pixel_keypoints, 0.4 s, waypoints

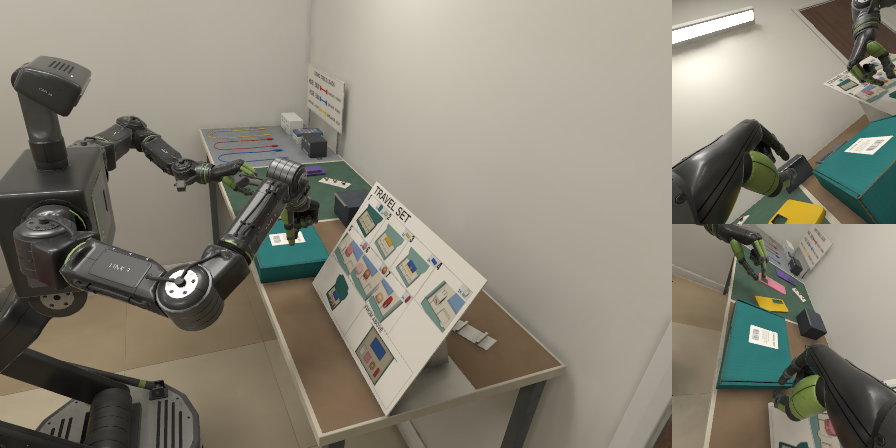R -99 30 1095, -4 88 47, 19 -45 87, 4, tips 15 33 124, 16 60 125, 6 44 74, -10 40 66, -22 39 60. L -234 -101 1362, 78 59 19, -61 66 44, 5, tips 15 -32 124, 16 -61 125, 7 -44 74, -10 -40 66, -22 -39 60. Base. Camera 680, 6 -88 -47

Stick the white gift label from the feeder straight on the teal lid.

R461448486458521489460516483t500499501i500500500m500500500r500500500l500499500 L386409500416452501423440498t500500500i500499500m500500500r500500500l500500500 B501500500
